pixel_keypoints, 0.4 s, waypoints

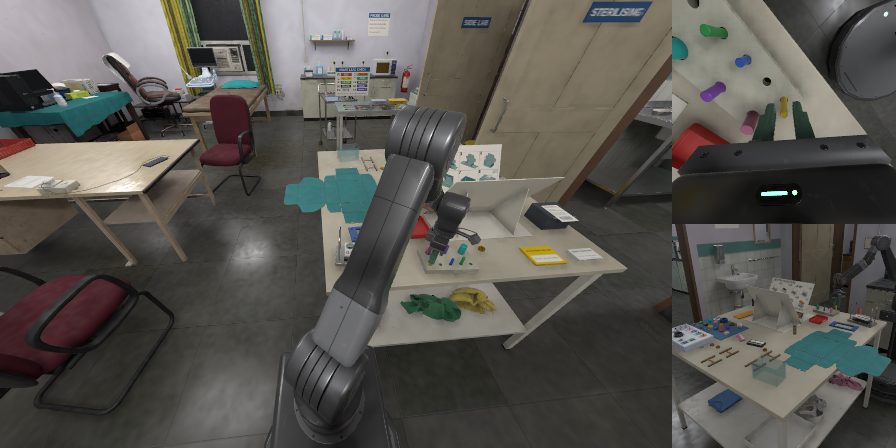R 349 121 805, 0 76 65, -55 54 -64, 22. Base. Head -4 40. Camera 674, 0 -76 -64

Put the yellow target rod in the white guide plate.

R606512500596546491595551509 B500500500 E501500
